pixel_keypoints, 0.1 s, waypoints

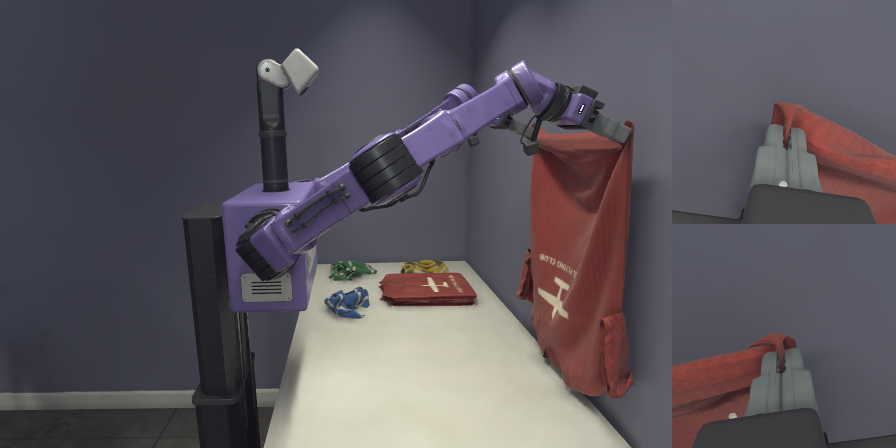R 527 -168 822, 92 39 6, -2 21 -98, 4. L 536 -257 1234, 92 39 6, -2 21 -98, 4. Base. Camera 1456, -3 -98 -21

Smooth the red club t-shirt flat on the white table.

R706362513756407512762408518 L640361509677392514676392507 B501500500
